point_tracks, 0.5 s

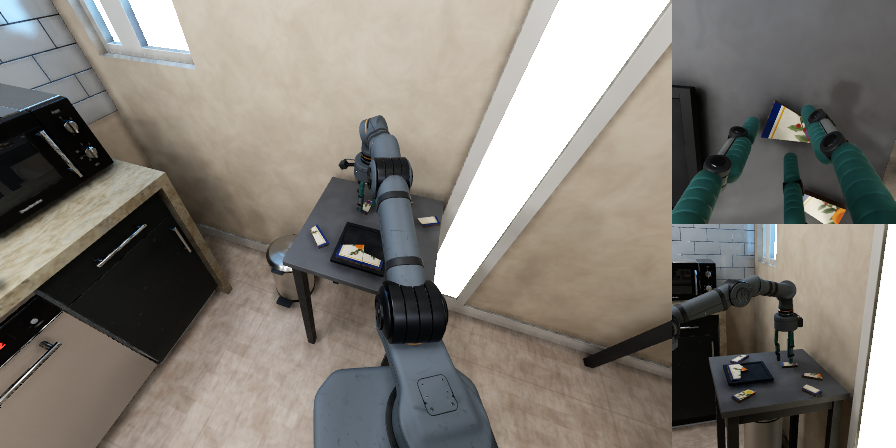R 109 -83 1002, -1 63 78, -47 -69 55, 52. Base. Camera 1549, 0 -67 -74
0: (367.2, 176.8, 0.909)
1: (369.1, 207.4, 0.982)
2: (359.0, 195.1, 1.022)
base: (0.000, 0.000, 0.000)

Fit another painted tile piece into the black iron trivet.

0: (367.5, 179.2, 0.918)
1: (369.4, 209.3, 0.991)
2: (359.3, 197.1, 1.031)
